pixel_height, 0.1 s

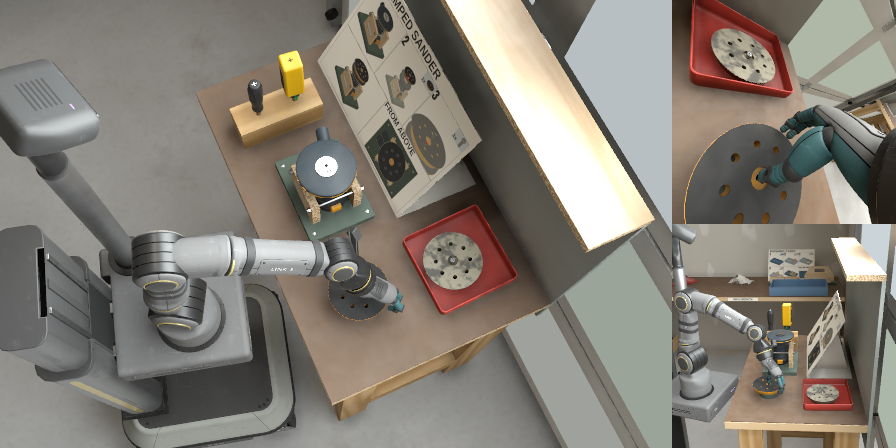R 101 1535 372, -11 99 5, 92 12 -38, 59, tips 13 4 105, 18 75 105, 3 75 105. Base. Camera 1586, 1 95 32, 100 -1 0

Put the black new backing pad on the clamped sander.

R376296051500500500493t500505500i500494500m500494500
